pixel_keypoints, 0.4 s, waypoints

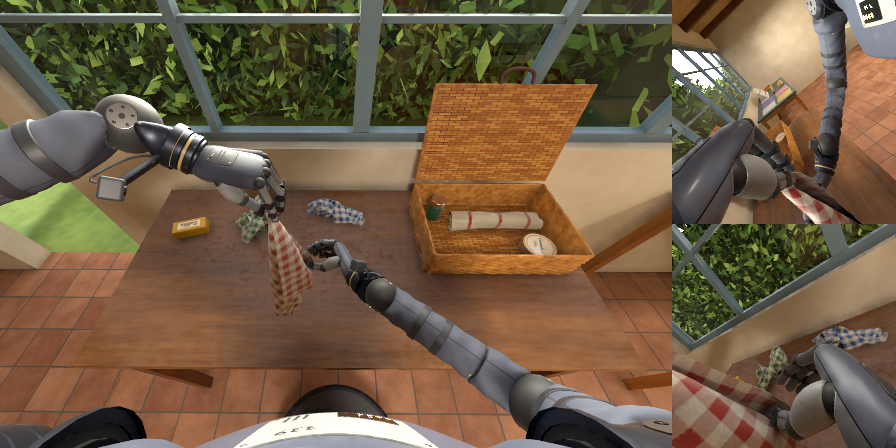R -69 86 687, -93 10 36, 15 -78 60, 28, tips 15 26 124, 21 68 125, 4 68 125, -12 69 121, -28 71 109. L -109 -16 436, 34 61 72, -93 14 33, 0, tips 13 -40 125, 20 -50 125, 4 -49 126, -13 -47 122, -28 -49 109. Base. Head 0 52. Camera 803, 0 -62 -79

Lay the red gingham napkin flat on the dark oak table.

R516545496472557502474541490t500506500i500491500m500492500r500493500l500490500 L390402499t504480493i500511495m501506497r500500500l501499500 B500500500
